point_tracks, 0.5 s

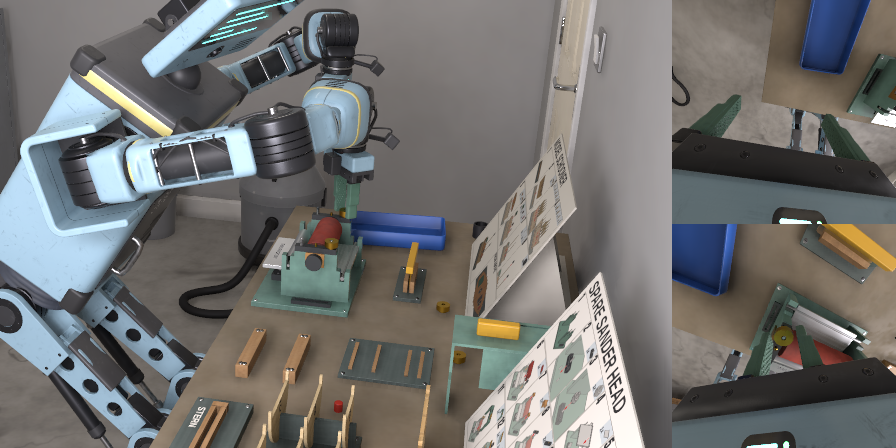R 18 -30 1715, -5 92 39, 50 36 -79, 33. L -2 -210 1932, -4 92 38, -18 37 -91, 110. Base. Camera 752, 4 -92 -38
0: (348.1, 147.8, 1.668)
1: (337.6, 202.6, 1.735)
2: (351.5, 212.1, 1.694)
10: (336.4, 71.4, 1.886)
11: (328.5, 134.4, 1.872)
12: (339.3, 118.4, 1.991)
base: (0.000, 0.000, 0.000)

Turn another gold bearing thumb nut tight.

0: (347.9, 147.5, 1.669)
1: (330.8, 206.7, 1.713)
2: (358.1, 207.4, 1.716)
10: (336.3, 71.5, 1.886)
11: (328.4, 134.5, 1.872)
12: (339.2, 118.5, 1.991)
